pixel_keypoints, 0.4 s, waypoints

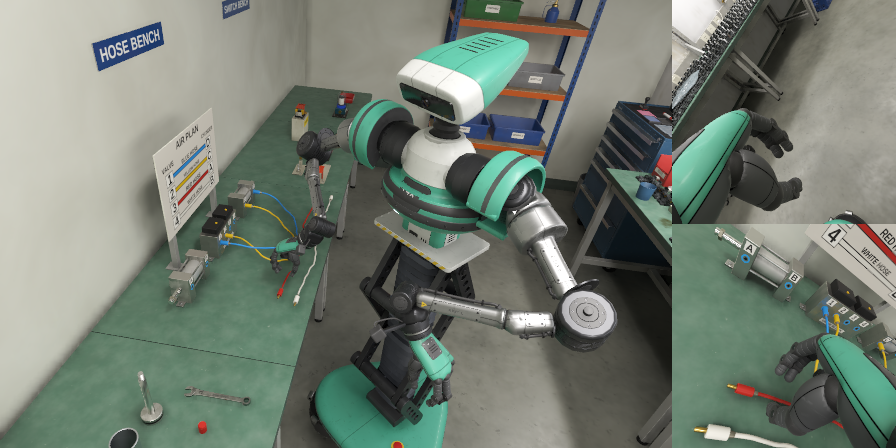R -163 149 1390, -10 84 54, -92 -29 27, 33, tips 15 23 124, 24 71 125, 7 70 125, -10 40 66, -21 39 59. L 191 366 950, -6 83 56, -67 -45 59, 32, tips 15 -23 124, 24 -71 125, 6 -71 125, -10 -40 66, -22 -39 59. Base. Camera 992, 6 -83 -56

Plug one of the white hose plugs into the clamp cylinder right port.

R460548486468596489448590482t500500500i500500500m500500500r500500500l500500500 L597694500577736500595760500t500500500i500500500m500499500r500500500l501500500 B500500500
